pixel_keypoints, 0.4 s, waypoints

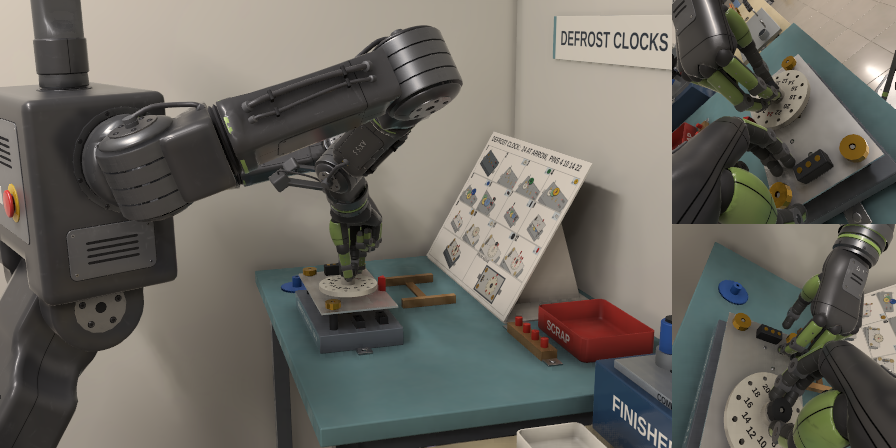R 19 76 1391, 3 97 25, 17 -25 95, 15, tips 11 31 124, 24 60 125, 7 63 125, -10 43 56, -22 42 51. L 26 70 1516, 4 97 24, -21 -23 95, 35, tips 15 -22 124, 24 -72 125, 6 -72 126, -10 -41 66, -21 -39 60. Base. Camera 514, -3 -97 -24

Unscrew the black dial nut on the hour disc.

R508461500510570505512564495t507531487i497486495m499484493r500500500l500500500 L511459500510549502517563498t500500500i500500500m500501500r500500500l500500500 B500500500
